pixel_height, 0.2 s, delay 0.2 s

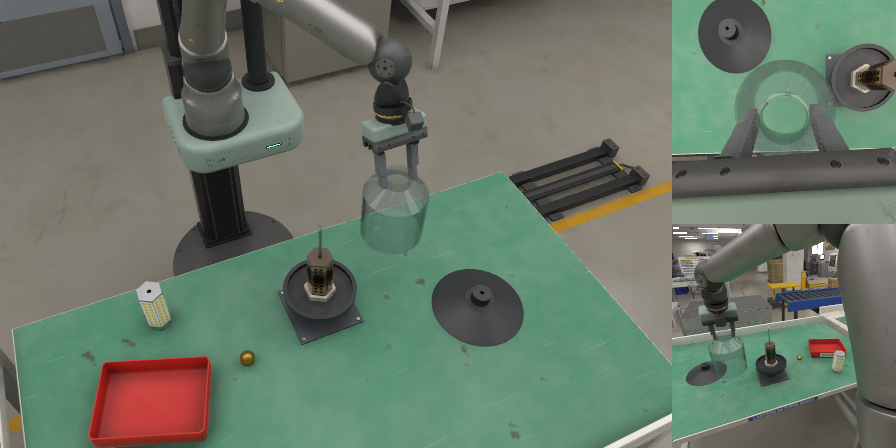R 136 808 814, 14 95 -29, -90 0 -44, 53. Camera 1087, 2 76 65, 100 -2 0

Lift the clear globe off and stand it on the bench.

R411194198501489500490
